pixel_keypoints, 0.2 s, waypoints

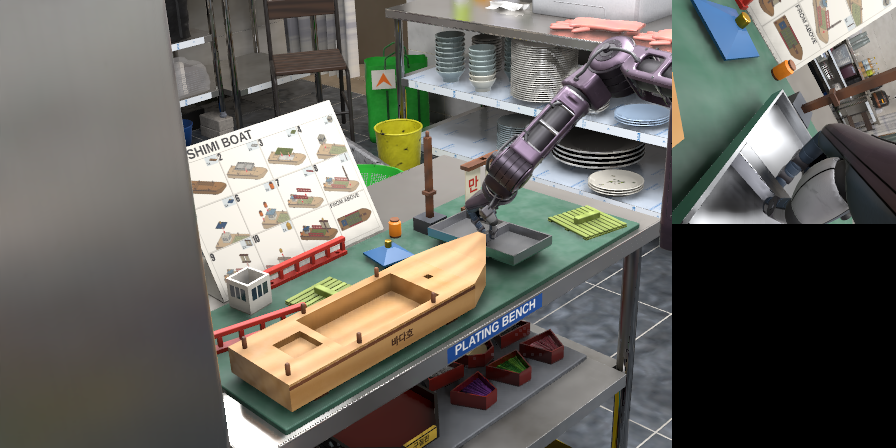R 299 16 1829, 31 76 57, -63 -28 72, 2, tips 13 28 104, 14 47 106, 5 37 54, -8 34 48, -18 34 44. Base. Camera 1673, -7 -91 -42

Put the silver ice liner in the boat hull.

R628384470642459475636456472t502518493i503482492m500500500r500501499l500500500
